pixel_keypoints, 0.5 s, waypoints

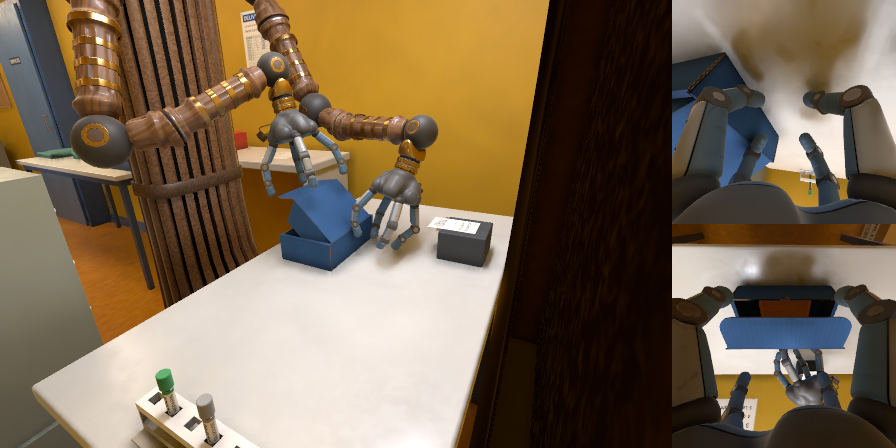R -78 -119 896, 28 94 22, 94 -31 15, 180, tips 0 -99 179, 100 0 179, 0 100 179, -100 0 179. L 110 34 873, -35 92 18, 94 33 12, 83, tips 0 50 179, 50 0 179, 1 -52 179, -49 0 179. Base. Camera 401, -4 -93 -36

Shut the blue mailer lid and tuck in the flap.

R458360495435442497503412496t500500500i500500500m500500500r500500500 L558454500558527499524509500i500499500m499502500r500500500 B500500500
